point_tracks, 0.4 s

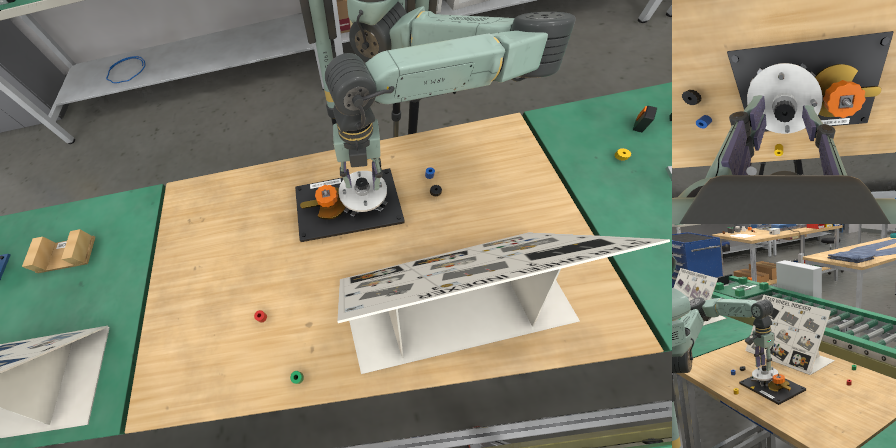R 57 -100 717, 14 48 87, -99 9 11, 48. Base. Camera 674, -14 -48 -86
0: (356.0, 140.2, 0.613)
1: (376.1, 176.4, 0.713)
2: (345.4, 179.6, 0.721)
base: (0.000, 0.000, 0.000)

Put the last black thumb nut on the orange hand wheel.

0: (390.0, 120.9, 0.573)
1: (405.2, 158.8, 0.678)
2: (374.6, 169.1, 0.676)
